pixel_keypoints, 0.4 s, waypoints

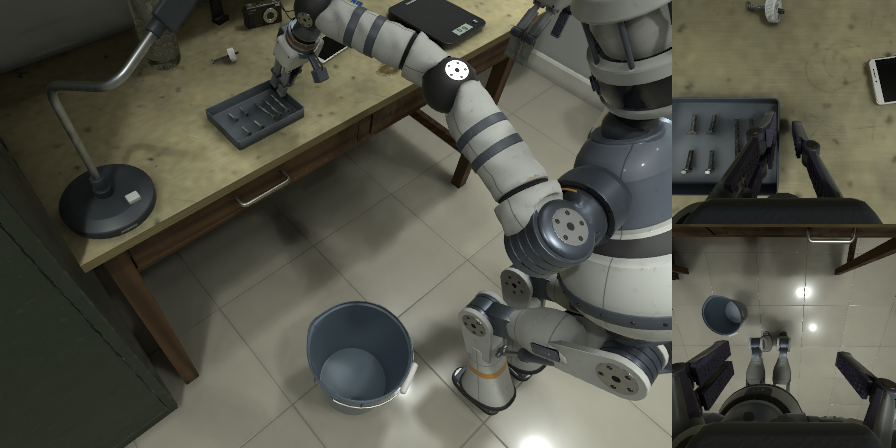R 382 -338 893, -5 59 81, 76 -50 41, 120. L -111 -310 1016, -31 27 91, 75 -52 41, 20. Camera 1443, 4 -59 -81

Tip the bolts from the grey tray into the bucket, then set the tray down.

R724145500 L462242513453288508445294516
